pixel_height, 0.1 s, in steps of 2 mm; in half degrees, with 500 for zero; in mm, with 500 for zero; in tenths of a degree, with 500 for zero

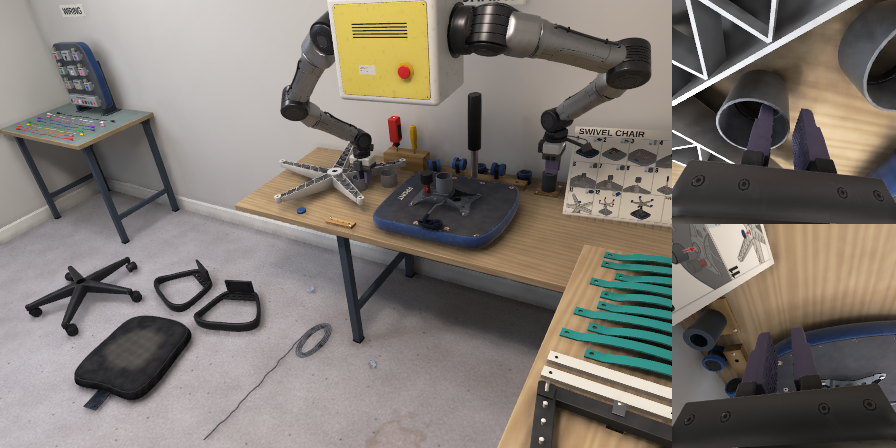R 614 822 1539, 0 100 -1, -54 -1 -84, 18. L -12 947 1886, 0 100 0, 83 0 -56, 23. Base. Camera 1640, -7 52 85, 99 14 0

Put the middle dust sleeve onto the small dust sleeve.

R552167409 L364177346500500500500 B500500500
